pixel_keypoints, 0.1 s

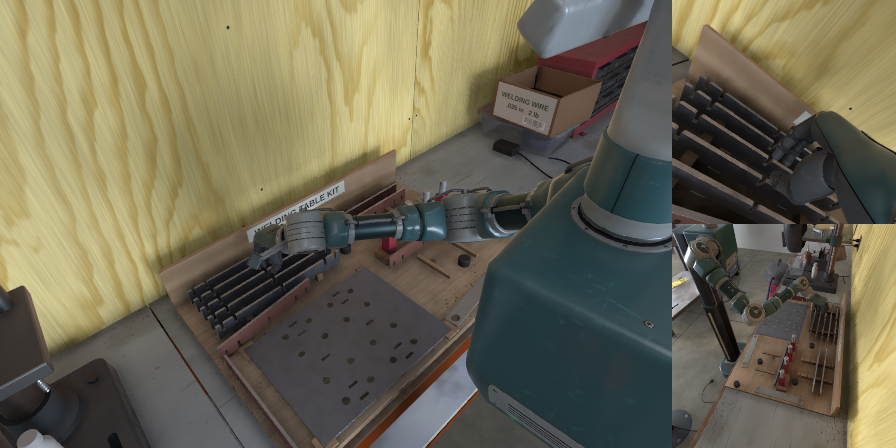R -152 94 940, -8 68 73, -66 -59 47, 12, tips 15 33 124, 23 60 125, 6 60 125, -10 40 66, -21 39 59. Base. Camera 749, -6 -78 -62

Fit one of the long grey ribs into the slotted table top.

R433513506438569508432558505t500501500i500500500m500500500r500500500l500500500 B500500500
